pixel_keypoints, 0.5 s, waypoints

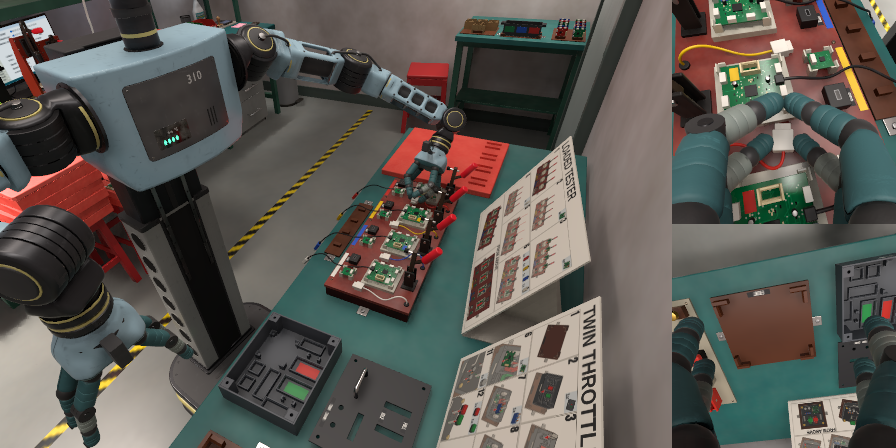R -252 196 488, 5 77 64, 59 -54 60, 112, tips 19 -66 131, 19 66 131, -19 66 131, -19 -66 131. L 215 -80 1071, -45 89 -2, -78 -38 50, 0, tips 19 7 131, 19 -8 131, -19 -16 131, -19 15 131. Base. Camera 707, -5 -77 -64

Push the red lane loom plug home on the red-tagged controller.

R254647500246801500342677500 L593383456575446494585450492t500504500i500497501m500508499r500493499 B500500500
